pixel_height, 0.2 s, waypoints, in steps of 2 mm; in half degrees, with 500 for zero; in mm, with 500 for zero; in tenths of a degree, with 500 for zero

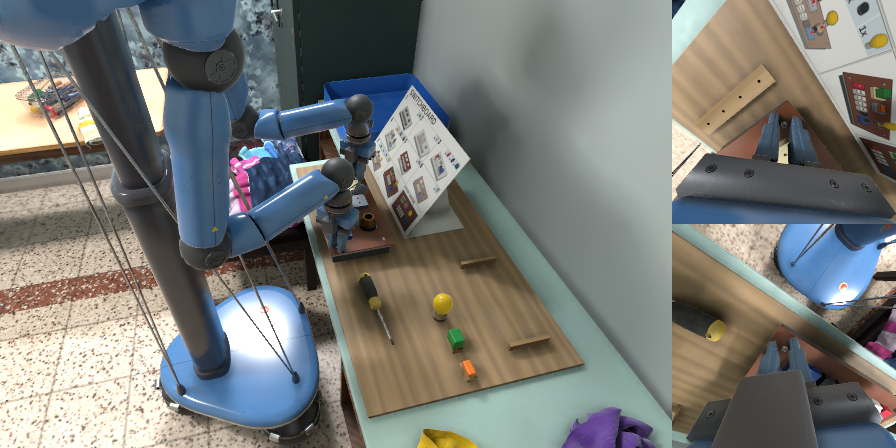R 4 816 771, 0 100 0, -85 0 53, 17. L 63 816 1059, 0 100 0, 82 0 -57, 17. Base. Camera 1681, 0 69 72, 100 0 0

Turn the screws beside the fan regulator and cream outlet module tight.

R336241436500492500496 L356172436500492500497 B500500500
